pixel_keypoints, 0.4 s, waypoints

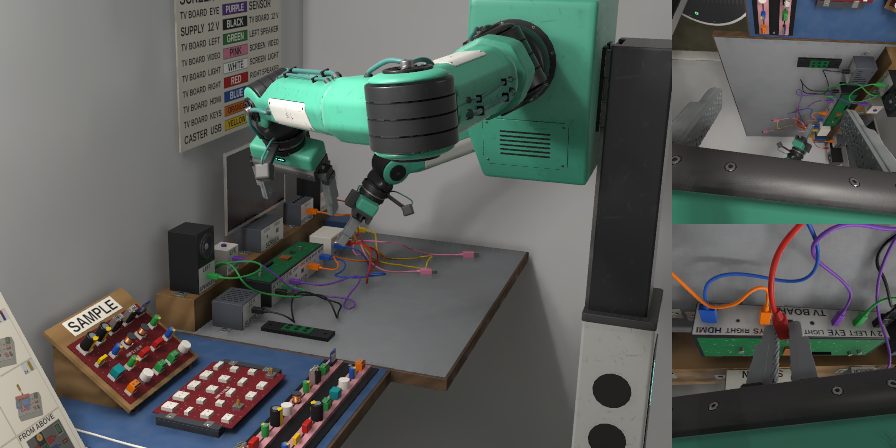R 17 36 2285, -52 82 26, -2 29 -96, 11. L -59 -42 1577, 14 69 71, -89 -23 40, 110. Base. Camera 803, 1 -96 -29

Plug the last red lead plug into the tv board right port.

R519478518495534524493537529 L450378500 B500500500
